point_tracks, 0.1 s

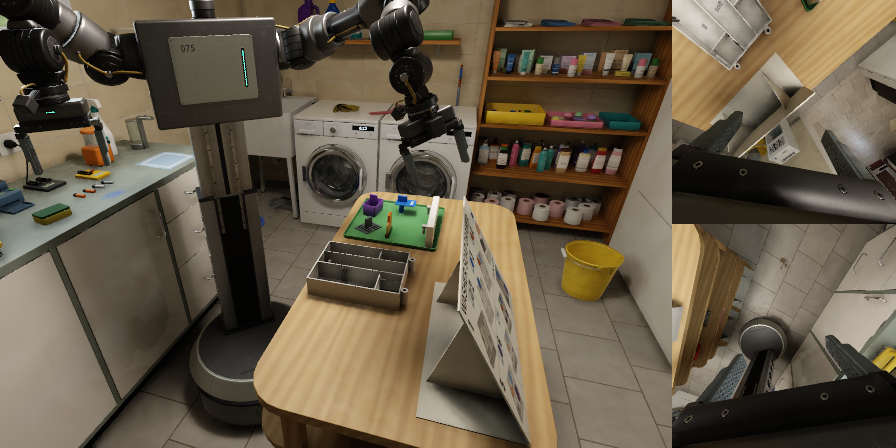R -530 -122 785, 2 88 48, -92 21 -34, 110. L 227 -121 847, 37 86 35, 89 -43 11, 110. Base. Camera 1488, -2 -88 -48
0: (49.8, 101.4, 0.727)
1: (107.9, 157.8, 0.807)
2: (33.7, 167.6, 0.763)
10: (423.3, 114.3, 0.805)
11: (465.2, 154.8, 0.854)
12: (413.4, 179.7, 0.840)
base: (0.000, 0.000, 0.000)

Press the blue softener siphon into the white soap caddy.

0: (49.9, 101.4, 0.727)
1: (107.9, 157.8, 0.807)
2: (33.7, 167.7, 0.763)
10: (432.7, 118.1, 0.802)
11: (472.2, 157.3, 0.859)
12: (427.1, 184.5, 0.824)
